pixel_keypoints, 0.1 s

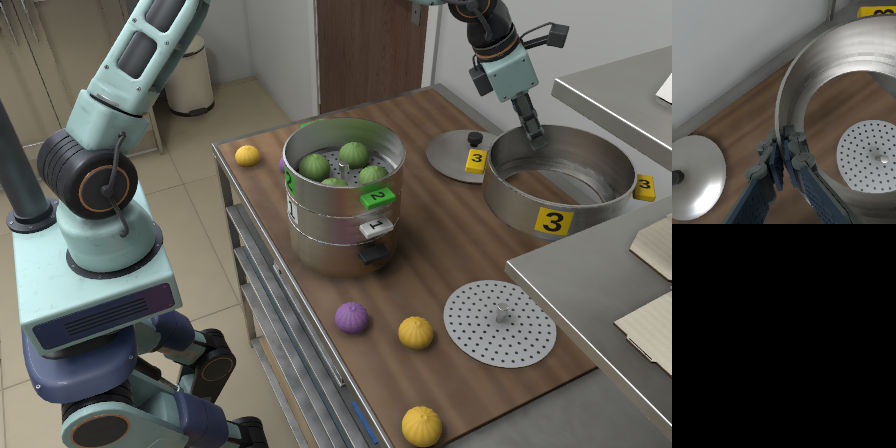R 328 -144 937, 51 61 60, 6 67 -74, 3. Base. Camera 789, -1 -75 -67

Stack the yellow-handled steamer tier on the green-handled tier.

R647255507672340497674349501 B500500500
